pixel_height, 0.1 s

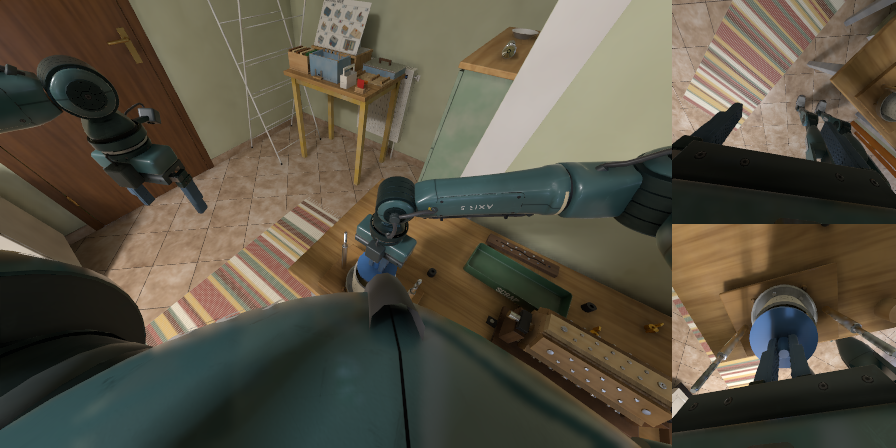R 98 470 253, 0 100 -1, 77 -1 -63, 15. L -327 326 313, 0 100 0, 98 0 -19, 110. Base. Camera 628, 0 79 62, 100 0 0

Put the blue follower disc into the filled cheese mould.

R376264151500500500495 L172201302 B500500500
